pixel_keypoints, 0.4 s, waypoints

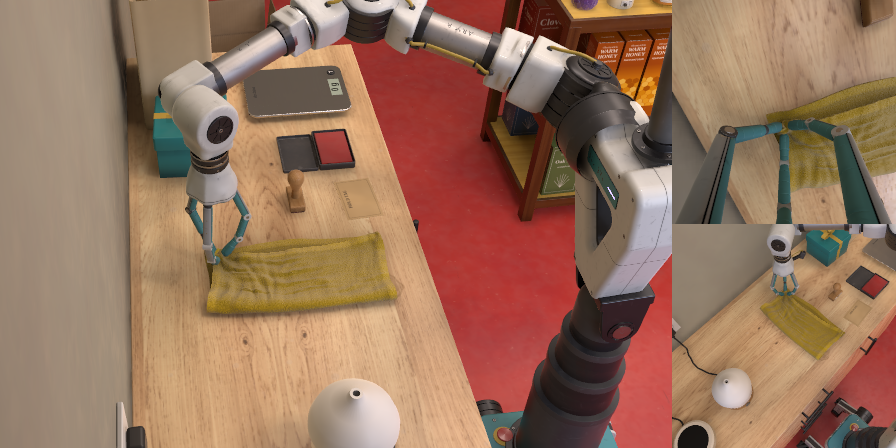R -207 50 1554, -4 72 69, 80 44 -41, 10, tips 0 -8 200, 12 7 199, -11 7 199. Camera 1135, 4 -73 -69

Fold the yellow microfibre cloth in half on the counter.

R377465500377537499385545501t500505499i492496500m508494500
